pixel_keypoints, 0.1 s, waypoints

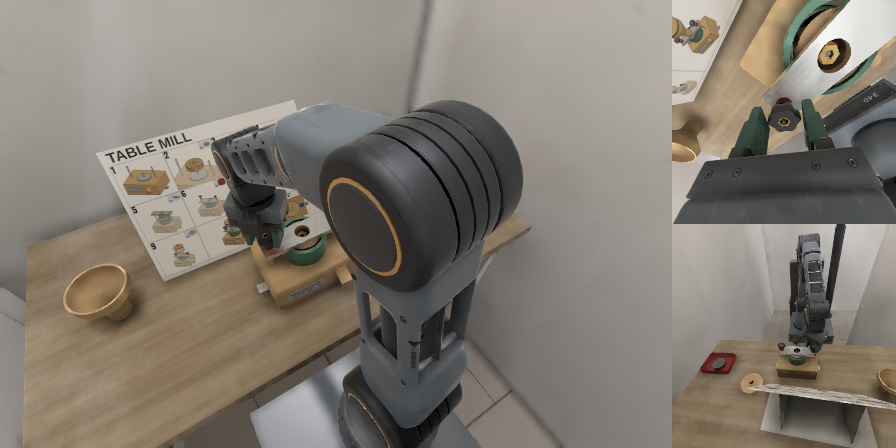R -136 22 626, 0 65 76, 99 10 -9, 42. Base. Camera 662, 0 -65 -76

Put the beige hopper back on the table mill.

R404413421
